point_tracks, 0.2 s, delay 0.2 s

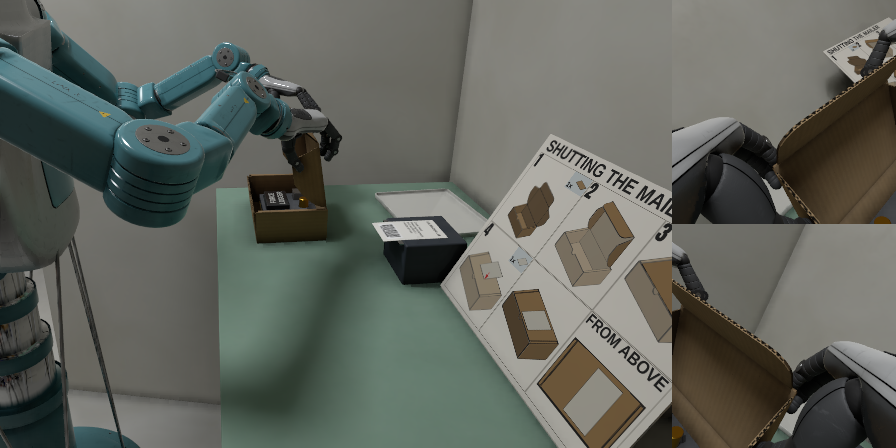R -45 -121 1042, 11 63 77, 83 -48 28, 40, tips 14 20 124, 21 74 125, 4 74 125. L -83 -201 1218, 27 96 4, -94 26 22, 41, tips 14 -19 124, 21 -75 125, 4 -75 125. Base. Camera 476, 4 -91 -40
0: (301.0, 105.9, 0.950)
1: (297.1, 164.7, 1.033)
2: (324.3, 150.2, 1.050)
3: (0.014, 0.020, 0.124)
4: (0.021, 0.074, 0.125)
5: (0.004, 0.074, 0.125)
10: (281.2, 75.7, 1.214)
11: (283.4, 133.8, 1.225)
12: (309.5, 125.6, 1.211)
13: (0.014, -0.019, 0.124)
14: (0.021, -0.075, 0.125)
15: (0.004, -0.075, 0.125)
base: (0.000, 0.000, 0.000)

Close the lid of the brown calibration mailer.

0: (276.6, 118.9, 0.951)
1: (282.0, 176.0, 1.037)
2: (308.4, 158.0, 1.051)
3: (0.017, 0.019, 0.124)
5: (0.004, 0.075, 0.126)
10: (262.0, 86.1, 1.214)
11: (270.7, 143.6, 1.228)
12: (295.2, 132.8, 1.211)
13: (0.016, -0.019, 0.124)
15: (0.003, -0.075, 0.125)
